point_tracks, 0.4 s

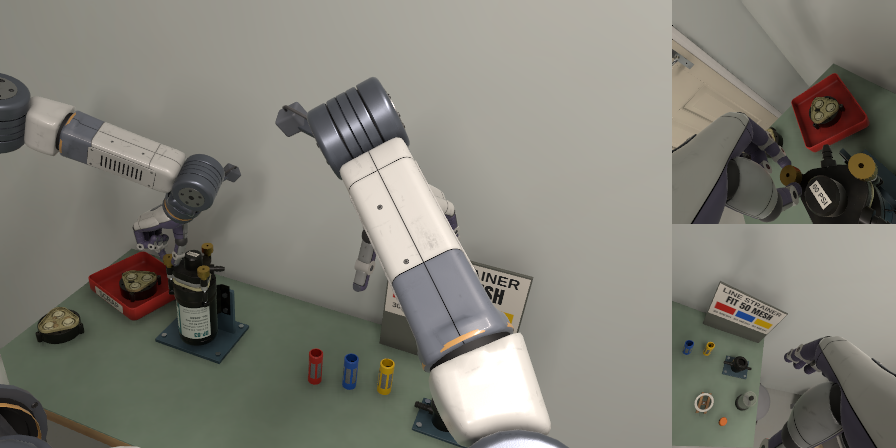R 67 42 716, -6 85 52, 67 -35 66, 96, tips 15 -12 123, 21 106 124, 4 106 125, -13 107 122, -28 104 102. L -314 60 1160, -6 86 51, 84 32 -44, 8, tips 15 -30 124, 15 -62 125, 6 -44 73, -10 -40 65, -21 -39 59. Camera 875, 6 -85 -52
0: (404.6, 165.3, 0.655)
1: (360.5, 279.5, 0.678)
2: (421.4, 240.4, 0.755)
3: (0.015, -0.012, 0.123)
4: (0.021, 0.106, 0.124)
5: (0.004, 0.106, 0.125)
6: (-0.013, 0.107, 0.122)
7: (-0.028, 0.104, 0.102)
10: (162.3, 198.8, 1.098)
11: (172.8, 257.5, 1.154)
12: (162.3, 252.5, 1.166)
13: (0.015, -0.030, 0.124)
14: (0.015, -0.062, 0.125)
15: (0.006, -0.044, 0.073)
16: (-0.010, -0.040, 0.065)
17: (-0.021, -0.039, 0.059)

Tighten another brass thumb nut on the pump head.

0: (404.8, 165.4, 0.655)
1: (360.6, 279.6, 0.678)
2: (421.5, 240.5, 0.755)
10: (162.7, 198.6, 1.099)
11: (170.3, 257.2, 1.154)
12: (165.4, 252.2, 1.167)
13: (0.017, -0.053, 0.115)
14: (0.019, -0.039, 0.116)
15: (0.006, -0.044, 0.069)
16: (-0.010, -0.040, 0.061)
17: (-0.020, -0.039, 0.055)
